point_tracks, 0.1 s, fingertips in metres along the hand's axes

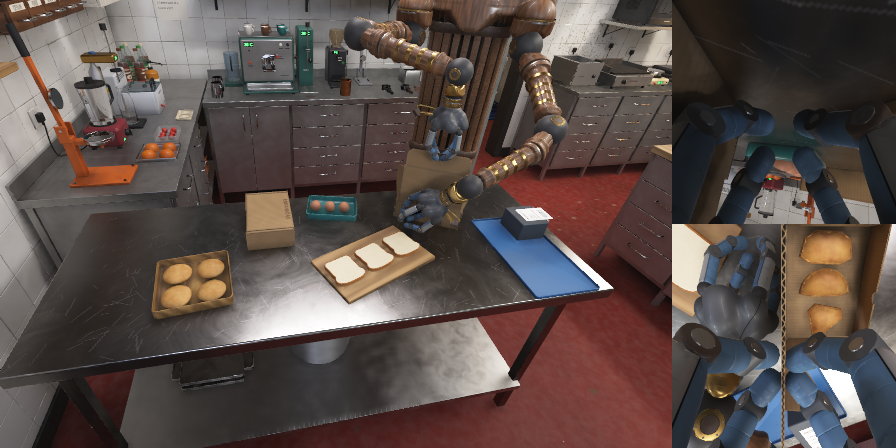R 368 -238 1279, -4 81 59, 89 -24 39, 14, tips 0 -19 173, 14 0 171, 0 14 171, -15 0 171. L 271 -22 1401, -62 36 70, 25 93 -26, 30, tips 0 25 179, 25 0 179, 0 -25 179, -25 0 178. Base. Camera 1723, 4 -81 -59
0: (446.9, 122.5, 1.209)
1: (435.6, 156.4, 1.273)
2: (443.1, 154.8, 1.286)
3 thumb: (0.000, -0.019, 0.173)
4 index: (0.014, 0.000, 0.171)
5 middle: (0.000, 0.014, 0.171)
6 ring: (-0.015, 0.000, 0.171)
10: (429.9, 205.2, 1.317)
11: (407.0, 223.5, 1.394)
12: (403.1, 211.4, 1.407)
13 thumb: (0.000, 0.025, 0.179)
14 index: (0.025, 0.000, 0.179)
15 middle: (0.000, -0.025, 0.179)
16 ring: (-0.025, 0.000, 0.178)
base: (0.000, 0.000, 0.000)

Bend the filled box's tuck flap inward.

0: (446.7, 122.1, 1.209)
1: (433.4, 156.4, 1.269)
2: (444.9, 154.0, 1.289)
3 thumb: (0.000, -0.030, 0.179)
4 index: (0.032, 0.000, 0.180)
5 middle: (0.000, 0.032, 0.180)
6 ring: (-0.032, 0.000, 0.180)
10: (430.0, 205.2, 1.317)
11: (407.0, 223.4, 1.395)
12: (403.2, 211.5, 1.408)
14 index: (0.025, 0.000, 0.178)
15 middle: (0.000, -0.024, 0.178)
16 ring: (-0.025, 0.000, 0.179)
